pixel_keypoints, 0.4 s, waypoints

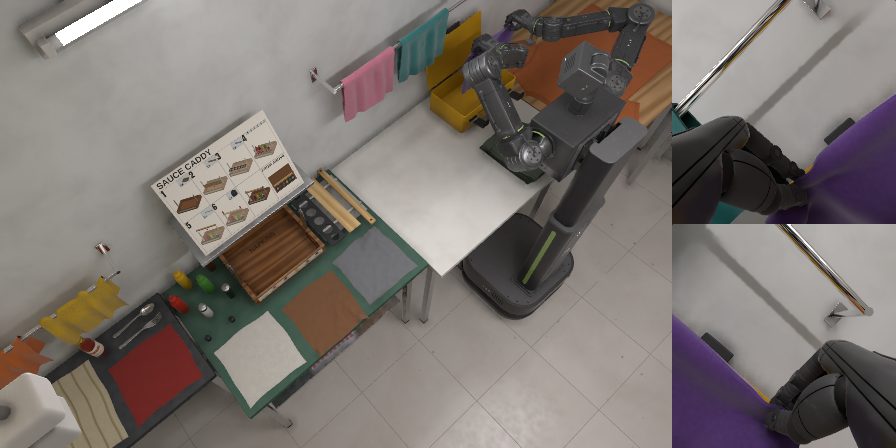R 680 -787 1979, -30 -1 95, -57 -80 -18, 1, tips 12 29 105, 15 44 106, 4 42 106, -11 39 102, -23 40 92. L 553 -688 1940, -30 -1 95, 56 80 18, 2, tips 14 -28 106, 23 -41 105, 4 -44 106, -11 -39 103, -23 -40 92. Base. Camera 1821, -10 -48 -87

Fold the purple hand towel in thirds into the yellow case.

R682183511663205510662202511t503523490i501487495m500494496r500500500l500501500 L651217511634237510633233511t502472488i494511495m500508496r500500500l500500500 B500500500
